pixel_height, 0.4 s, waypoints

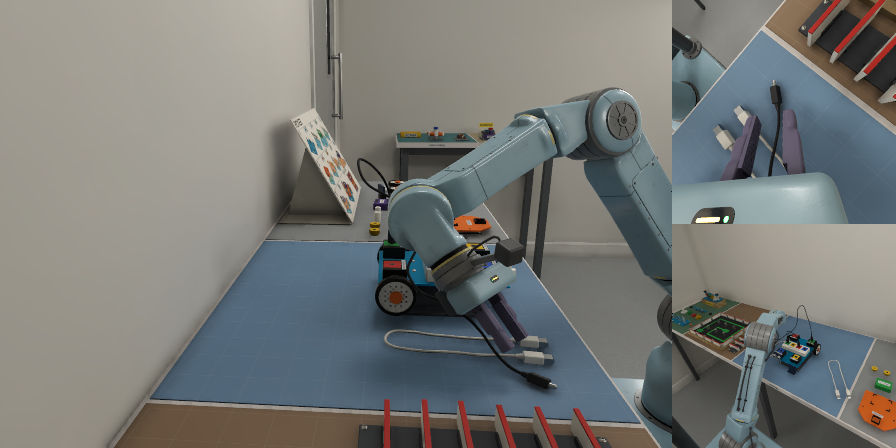R 207 324 571, 50 71 -49, -70 0 -72, 27. Base. Camera 376, 0 29 96, 100 1 0

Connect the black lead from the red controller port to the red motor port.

R531375016500501500500
